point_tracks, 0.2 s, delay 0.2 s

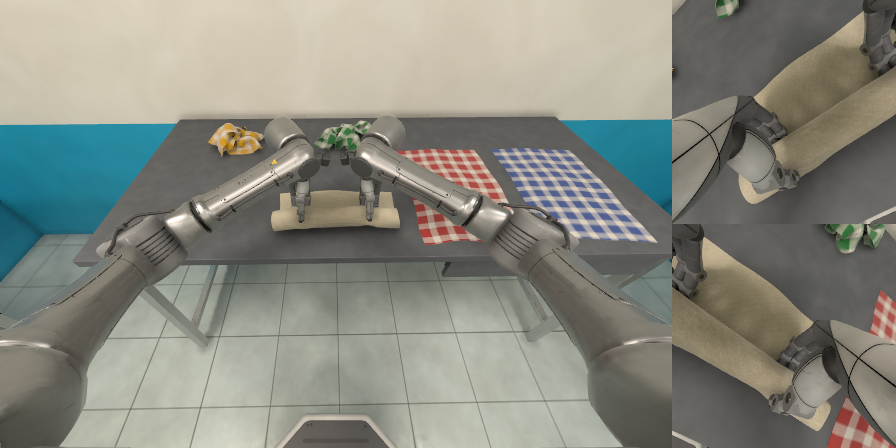R 89 -33 758, 1 94 35, -1 -35 94, 36, tips 14 21 134, 25 73 135, 7 74 136, -12 73 132. L -93 -29 757, 1 94 35, 1 35 -94, 36, tips 14 -22 135, 25 -74 135, 7 -74 135, -12 -74 132. Base. Head 0 48. Camera 1386, 0 -67 -75
0: (367.8, 168.5, 0.716)
1: (367.6, 214.5, 0.732)
2: (365.2, 208.3, 0.785)
3: (0.014, 0.021, 0.134)
4: (0.025, 0.073, 0.135)
5: (0.007, 0.074, 0.136)
6: (-0.012, 0.073, 0.132)
10: (300.0, 169.7, 0.715)
11: (301.1, 215.8, 0.731)
12: (303.2, 209.5, 0.784)
13: (0.014, -0.022, 0.135)
14: (0.025, -0.074, 0.135)
15: (0.007, -0.074, 0.135)
16: (-0.012, -0.074, 0.132)
base: (0.000, 0.000, 0.000)
head: (0.001, 0.838)

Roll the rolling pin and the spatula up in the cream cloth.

0: (366.7, 165.2, 0.744)
1: (366.9, 209.1, 0.746)
2: (365.2, 207.2, 0.787)
3: (0.015, 0.037, 0.131)
4: (0.025, 0.066, 0.134)
5: (0.007, 0.069, 0.134)
6: (-0.012, 0.070, 0.131)
10: (301.4, 166.2, 0.744)
11: (301.8, 210.2, 0.745)
12: (303.4, 208.3, 0.786)
13: (0.015, -0.036, 0.132)
14: (0.024, -0.066, 0.134)
15: (0.007, -0.069, 0.134)
16: (-0.012, -0.071, 0.131)
head: (-0.001, 0.837)
